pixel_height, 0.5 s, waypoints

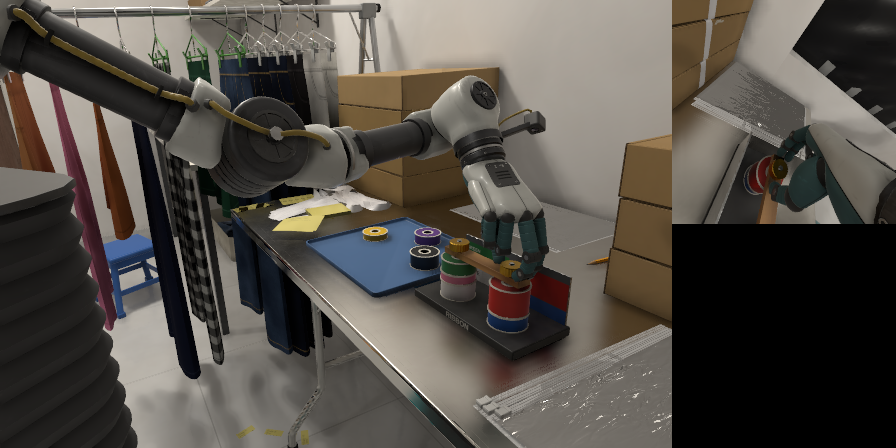R 220 274 574, 0 100 0, 26 0 -97, 37, tips 15 21 124, 24 73 125, 7 73 125, -10 40 64, -21 38 58. Base. Camera 384, -2 34 94, 100 6 0

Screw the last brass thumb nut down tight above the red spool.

R513220170500500500507t500496500i500504500m500503500r500500502l500500501 B500500500
